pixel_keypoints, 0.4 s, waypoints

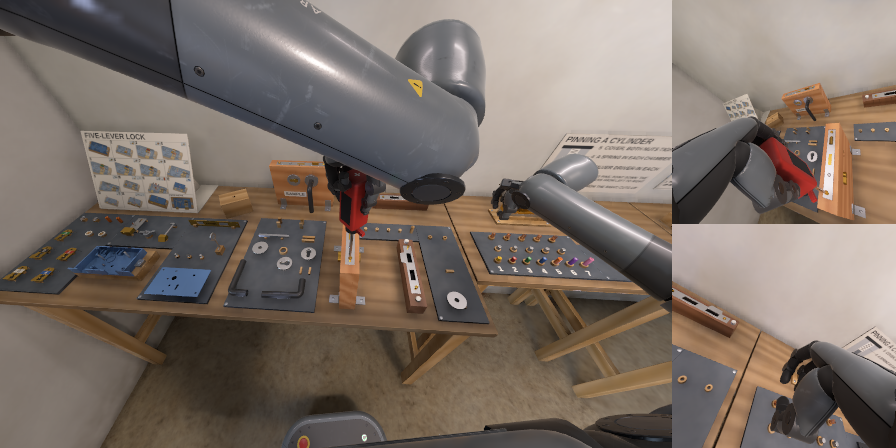R 483 -35 667, 0 70 71, 32 -67 67, 8, tips 18 29 108, 25 63 109, 6 44 75, -13 40 66. L 33 -44 393, 0 70 71, 61 56 -56, 35, tips 17 -21 123, 26 -72 125, 6 -72 124, -14 -43 56. Base. Camera 612, 0 -70 -71

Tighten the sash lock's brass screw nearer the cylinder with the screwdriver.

R683430499661486495659476504t500500500i500500500m500500500r500500499 L522363506525472516510456494t507453479i498525492m500524489r500500500 B500500500
